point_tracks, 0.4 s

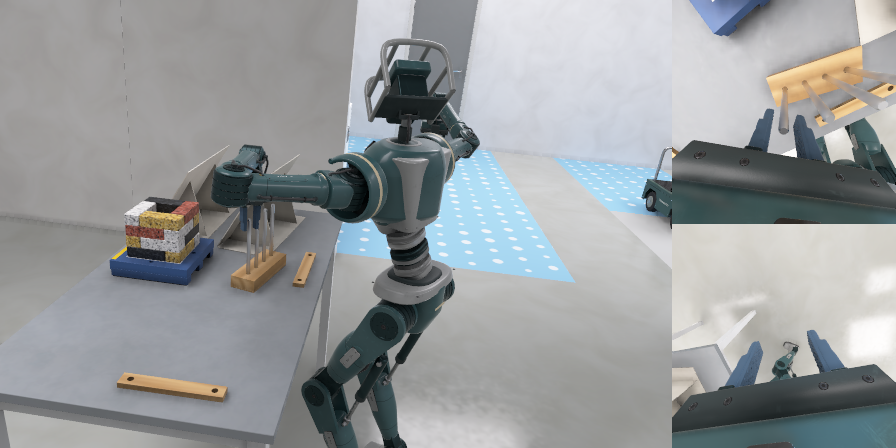R 401 -312 2232, -9 92 38, 99 12 -5, 63. L -253 4 1552, -9 93 36, 78 -15 60, 29. Base. Camera 794, 8 -93 -37
0: (434.4, 120.9, 2.187)
1: (420.1, 148.1, 2.235)
2: (439.8, 150.2, 2.230)
10: (250.2, 185.5, 1.509)
11: (256.0, 223.2, 1.567)
12: (241.3, 225.8, 1.537)
base: (0.000, 0.000, 0.000)

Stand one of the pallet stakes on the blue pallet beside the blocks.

10: (250.1, 187.3, 1.511)
11: (251.7, 225.7, 1.560)
12: (245.7, 226.8, 1.548)
